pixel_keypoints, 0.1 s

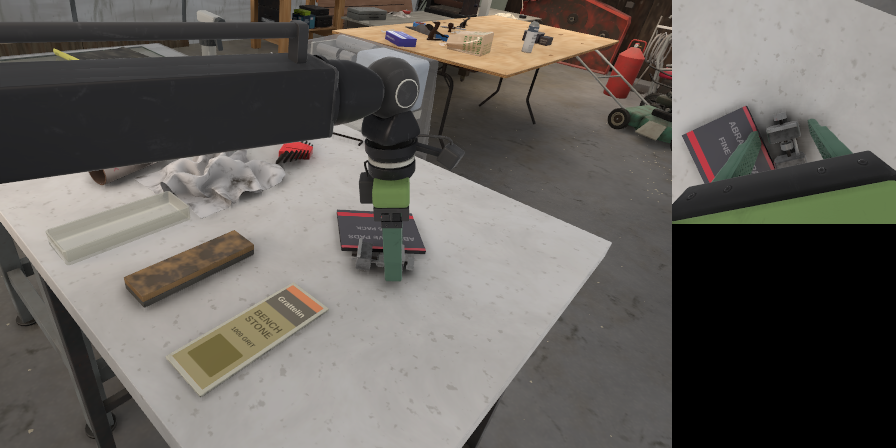R 89 49 689, 9 84 53, -13 54 -83, 74. Camera 433, 10 -83 -55

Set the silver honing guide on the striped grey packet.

R555442499557530476556562524
